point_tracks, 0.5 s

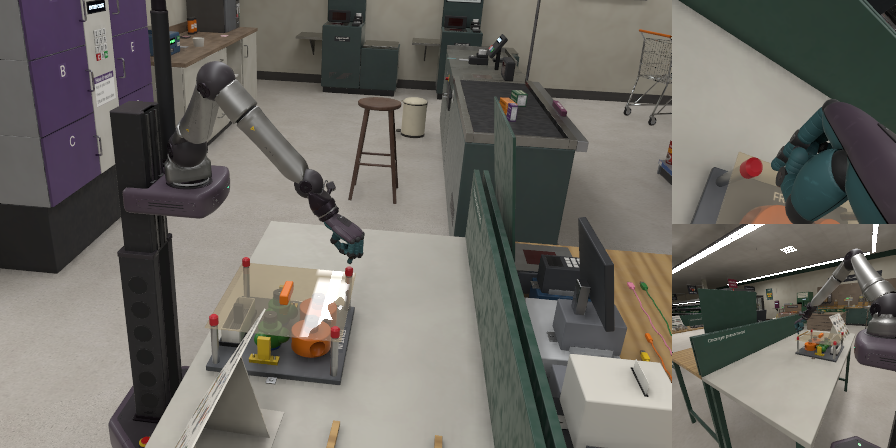R 35 97 1720, -3 92 40, 95 15 -27, 0, tips 21 44 80, 17 48 125, 6 44 74, -10 40 66, -22 39 60. Base. Camera 964, 4 -91 -40
0: (349.9, 218.0, 1.672)
1: (344.5, 258.2, 1.723)
2: (351.5, 259.4, 1.718)
3: (0.021, 0.044, 0.080)
4: (0.017, 0.048, 0.125)
5: (0.006, 0.044, 0.074)
6: (-0.010, 0.040, 0.066)
7: (-0.022, 0.039, 0.060)
base: (0.000, 0.000, 0.000)

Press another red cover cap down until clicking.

0: (350.1, 225.3, 1.696)
1: (344.7, 264.7, 1.747)
2: (351.7, 265.9, 1.742)
3: (0.021, 0.045, 0.081)
4: (0.017, 0.049, 0.125)
7: (-0.022, 0.039, 0.059)
